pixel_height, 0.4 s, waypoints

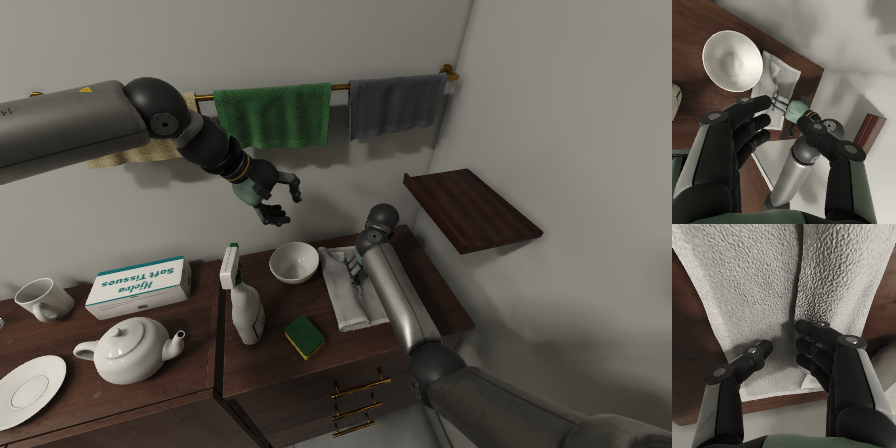R 82 671 516, -14 99 5, -96 -13 -25, 26, tips 0 -22 145, 23 21 147, 0 21 146, -23 21 146. L -109 386 490, 43 83 36, 72 -55 42, 30, tips 0 24 145, 23 -23 147, 0 -23 147, -23 -23 147. Base. Head -8 42. Camera 706, 0 67 74, 100 0 0

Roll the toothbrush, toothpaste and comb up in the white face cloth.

R364273030500500500499t500500500i500500500m500500500r500500500 L287204320500500500501t500501501i500500500m500500500r500499500 B500500500
